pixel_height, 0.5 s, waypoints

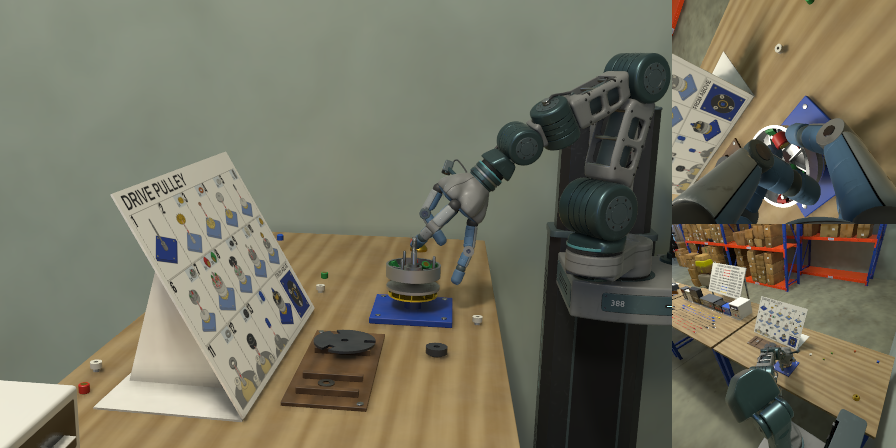R 165 342 1480, -69 72 2, 70 67 -27, 53, tips 0 29 121, 16 0 159, 0 100 154, -15 0 159. Base. Camera 473, 0 21 98, 100 -1 0

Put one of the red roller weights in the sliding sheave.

R420247117500493502499t500500500i494500498m500500500r505500498 B500500500
